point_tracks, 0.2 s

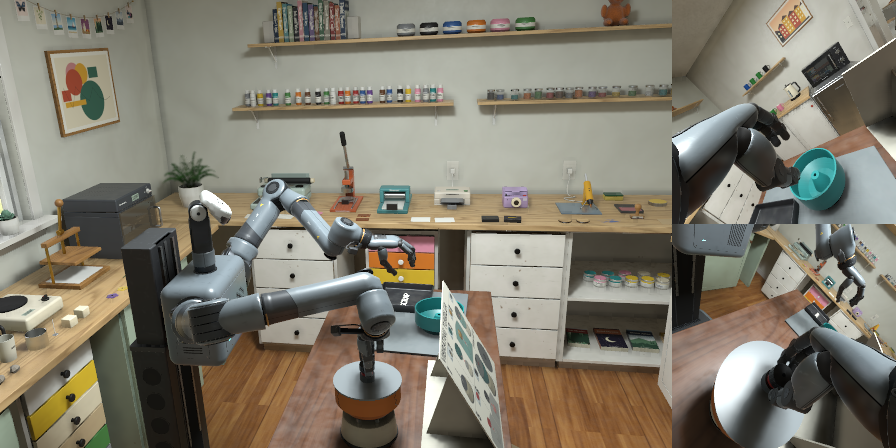R 76 338 1378, 5 95 31, -1 -31 95, 35, tips 17 20 124, 26 73 125, 6 70 125, -14 43 56. L 207 133 1798, 50 82 29, -87 49 11, 44, tips 17 -17 123, 26 -77 124, 6 -77 125, -15 -78 121. Base. Camera 943, -5 -95 -31
0: (365.1, 319.4, 1.341)
1: (367.6, 370.7, 1.352)
2: (366.0, 358.1, 1.404)
3: (0.017, 0.020, 0.124)
4: (0.026, 0.073, 0.125)
5: (0.006, 0.070, 0.125)
6: (-0.014, 0.043, 0.056)
10: (383.2, 234.4, 1.763)
11: (392.4, 270.6, 1.801)
12: (410.4, 260.8, 1.795)
13: (0.017, -0.017, 0.123)
14: (0.026, -0.077, 0.124)
15: (0.006, -0.077, 0.125)
16: (-0.015, -0.078, 0.121)
base: (0.000, 0.000, 0.000)

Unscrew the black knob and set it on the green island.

0: (364.6, 319.1, 1.340)
1: (361.3, 370.5, 1.353)
2: (371.3, 357.4, 1.404)
3: (0.017, 0.018, 0.124)
4: (0.026, 0.075, 0.125)
5: (0.006, 0.074, 0.125)
6: (-0.014, 0.042, 0.061)
10: (382.9, 234.3, 1.763)
11: (392.1, 270.4, 1.801)
12: (410.1, 260.6, 1.794)
13: (0.017, -0.017, 0.124)
15: (0.006, -0.078, 0.124)
16: (-0.016, -0.078, 0.121)
